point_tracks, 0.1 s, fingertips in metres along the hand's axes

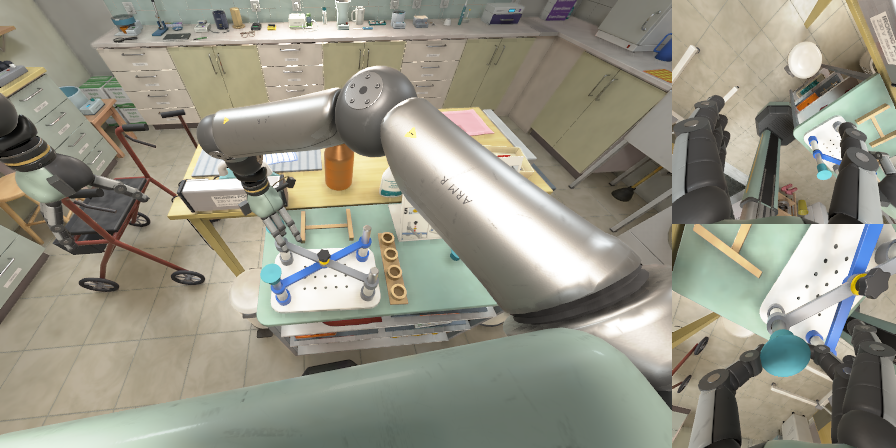R -173 10 665, 9 65 76, 68 51 -52, 29, tips 0 -24 143, 23 78 145, 0 23 145, -23 79 145. L -496 -17 502, 0 60 80, 64 -61 46, 126, tips 0 76 145, 23 -74 147, 0 -74 147, -23 -74 147. Base. Camera 760, 0 -59 -80
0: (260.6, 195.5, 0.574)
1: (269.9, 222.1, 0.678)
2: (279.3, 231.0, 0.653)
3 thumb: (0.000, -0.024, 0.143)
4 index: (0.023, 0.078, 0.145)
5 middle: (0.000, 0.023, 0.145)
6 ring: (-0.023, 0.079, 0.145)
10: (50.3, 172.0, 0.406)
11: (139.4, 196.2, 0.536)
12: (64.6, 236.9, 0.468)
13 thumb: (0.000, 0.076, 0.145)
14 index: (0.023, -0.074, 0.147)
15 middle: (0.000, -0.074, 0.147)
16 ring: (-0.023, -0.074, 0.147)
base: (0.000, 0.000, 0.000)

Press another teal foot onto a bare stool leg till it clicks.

0: (261.7, 197.9, 0.582)
1: (272.0, 225.1, 0.682)
2: (278.6, 231.3, 0.664)
3 thumb: (0.000, 0.003, 0.132)
5 middle: (0.000, -0.021, 0.122)
10: (50.3, 172.1, 0.406)
11: (139.5, 196.2, 0.536)
12: (64.7, 236.9, 0.468)
